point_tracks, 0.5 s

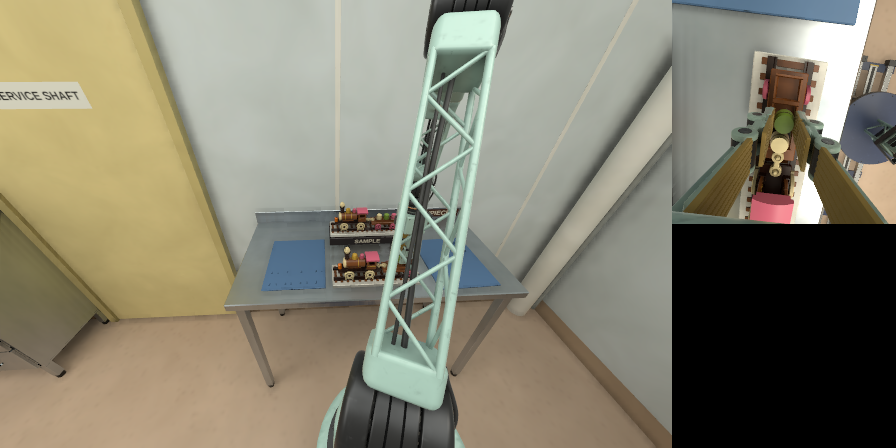R 291 141 984, 0 82 57, 6 57 -82, 27. Base. Camera 1691, 0 -82 -57
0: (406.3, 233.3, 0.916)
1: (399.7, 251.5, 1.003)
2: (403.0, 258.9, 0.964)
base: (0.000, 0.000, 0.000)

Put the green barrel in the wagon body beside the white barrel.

0: (405.5, 236.9, 0.927)
1: (399.1, 254.9, 1.012)
2: (402.1, 261.6, 0.977)
